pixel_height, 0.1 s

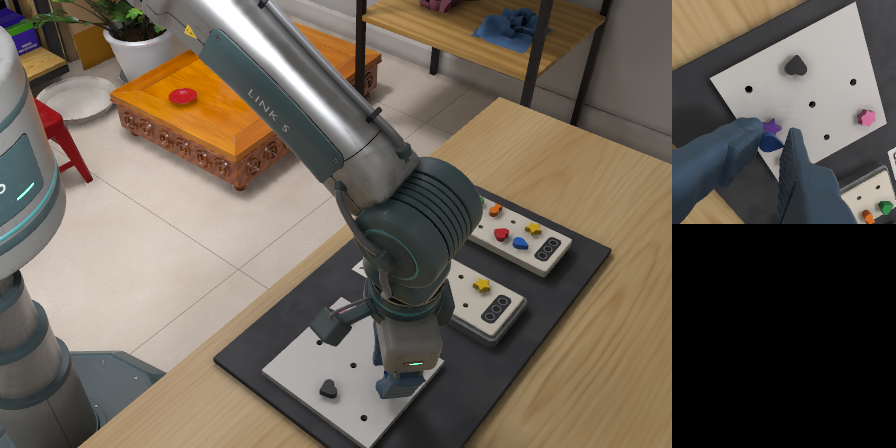R 54 598 436, -3 98 20, -12 -20 97, 20. Camera 660, 0 68 73, 100 0 0

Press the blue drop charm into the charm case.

R403347066500539499494
